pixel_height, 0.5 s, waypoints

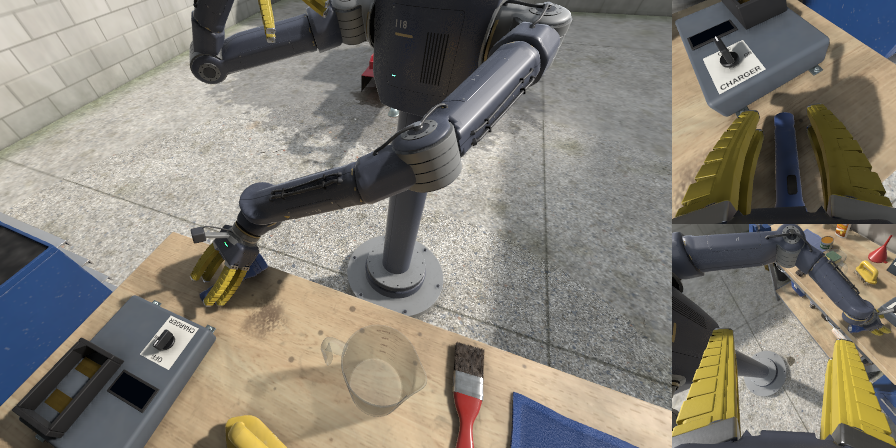R -88 205 764, 49 63 -60, -84 18 -50, 110. L -327 600 336, -62 62 -48, -61 0 79, 59. Camera 636, -4 75 66, 100 5 0

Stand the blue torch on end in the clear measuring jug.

R300023431500500500500 L202295025500500500499
